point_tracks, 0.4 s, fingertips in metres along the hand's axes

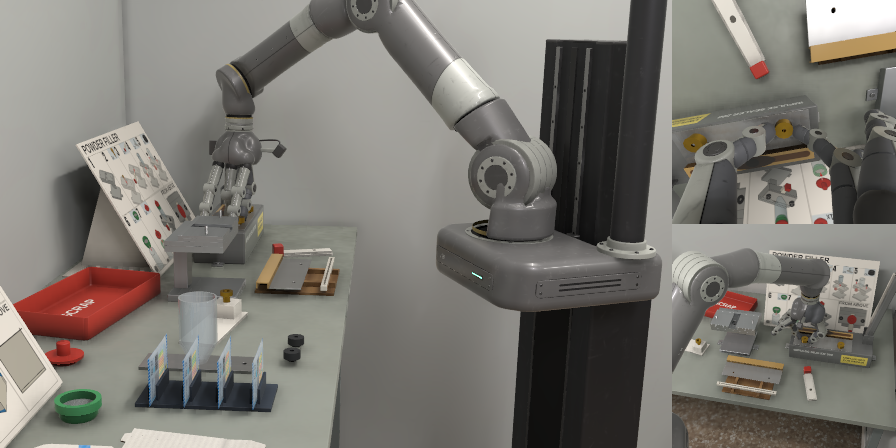R -210 -25 1873, -3 98 17, -27 16 -95, 22, tips 0 -24 176, 30 109 169, 0 22 178, -30 108 169. Base. Camera 493, 2 -98 -22
0: (237.7, 155.6, 1.852)
1: (240.6, 210.1, 1.893)
2: (233.2, 213.0, 1.853)
3 thumb: (0.000, -0.024, 0.176)
4 index: (0.030, 0.109, 0.169)
5 middle: (0.000, 0.022, 0.178)
6 ring: (-0.030, 0.108, 0.169)
base: (0.000, 0.000, 0.000)

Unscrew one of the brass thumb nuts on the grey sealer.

0: (240.0, 157.0, 1.849)
1: (248.1, 212.2, 1.884)
2: (227.3, 213.1, 1.861)
3 thumb: (0.000, -0.027, 0.175)
4 index: (0.030, 0.114, 0.166)
5 middle: (0.000, 0.025, 0.177)
6 ring: (-0.030, 0.113, 0.165)
